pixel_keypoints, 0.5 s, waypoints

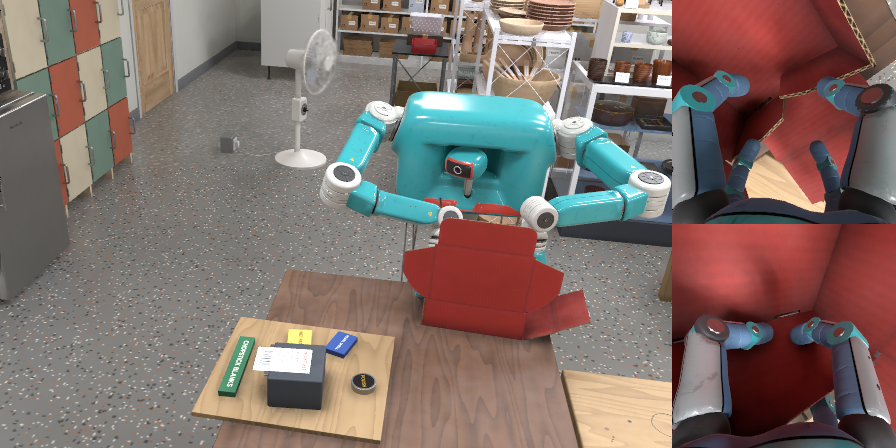R 225 192 1665, -29 95 -12, -66 -29 -69, 17, tips 0 -21 118, 17 0 119, 0 9 116, -7 0 115. L 464 169 1620, -5 90 43, 14 -42 90, 73, tips 0 44 122, 45 0 123, 0 -42 122, -45 0 123. Base. Camera 940, 4 -89 -45

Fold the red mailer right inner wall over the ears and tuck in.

R600552503592622507581614501t500489504i497500499m500505502r494500503 L693540501683588503687620500t500501501i500500500m500498500r500500500
